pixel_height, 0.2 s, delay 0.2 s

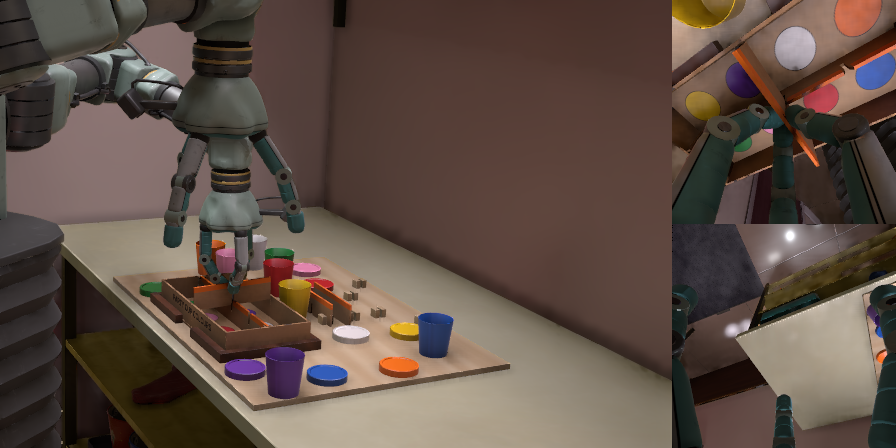R -107 286 1120, 0 100 0, 42 0 91, 142, tips 0 -82 147, 71 41 147, -71 41 147. L -132 523 1640, 3 100 0, 47 -2 -88, 0, tips 0 9 146, 6 -4 145, -5 -4 146. Base. Camera 598, 1 25 97, 100 -6 0

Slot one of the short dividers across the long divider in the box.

R216217311500500500500 L230288065499500502516t500481488i478513483m522514481 B500500500
